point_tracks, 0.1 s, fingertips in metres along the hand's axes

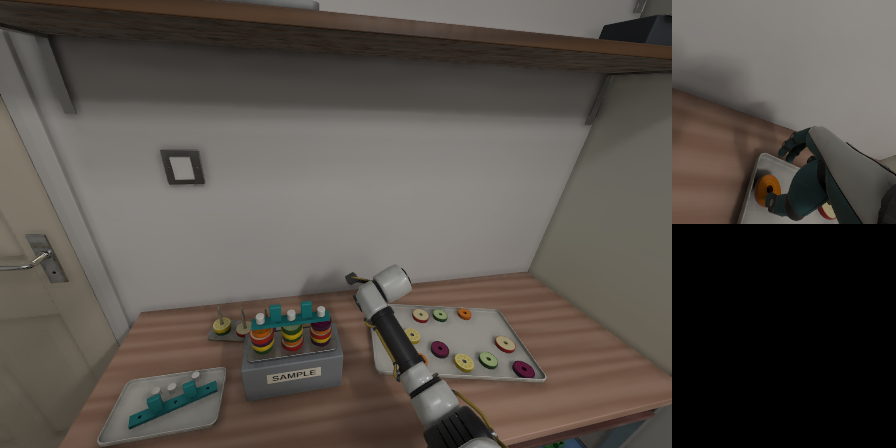R 138 251 818, -2 85 52, 22 -51 83, 52, tips 15 12 125, 24 79 126, 6 79 125, -10 40 66, -22 39 59. Base. Camera 622, 4 -89 -45
0: (384.4, 275.1, 0.755)
1: (378.7, 313.4, 0.788)
2: (380.6, 295.7, 0.848)
3 thumb: (0.015, 0.012, 0.125)
4 index: (0.024, 0.079, 0.126)
5 middle: (0.006, 0.079, 0.125)
6 ring: (-0.010, 0.040, 0.066)
7 little: (-0.022, 0.039, 0.059)
base: (0.000, 0.000, 0.000)

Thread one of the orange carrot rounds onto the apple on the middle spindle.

0: (384.7, 276.1, 0.748)
1: (378.8, 316.5, 0.770)
2: (380.4, 300.2, 0.832)
3 thumb: (0.015, 0.015, 0.125)
5 middle: (0.006, 0.078, 0.125)
7 little: (-0.021, 0.039, 0.059)
